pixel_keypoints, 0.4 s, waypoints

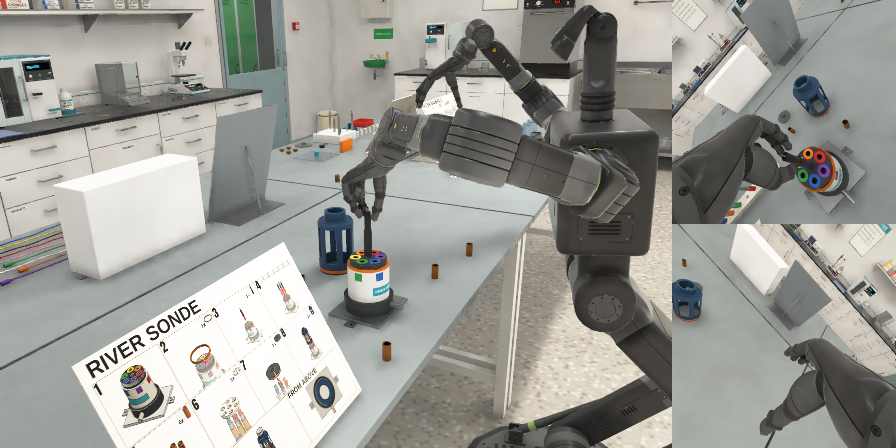R 307 -355 1635, 3 94 34, -96 -7 28, 96, tips 15 -12 123, 21 106 124, 4 106 125, -13 107 122, -28 104 102. L 69 -24 1196, 3 94 34, 68 23 -70, 20, tips 15 -29 125, 23 -64 125, 6 -64 125, -10 -40 64, -22 -40 58. Base. Camera 626, -3 -94 -34

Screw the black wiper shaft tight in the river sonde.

R603258500622321500582320500 L530401501541481513520482491t501500500i500499500m500500500r500500501l500500500 B500499500
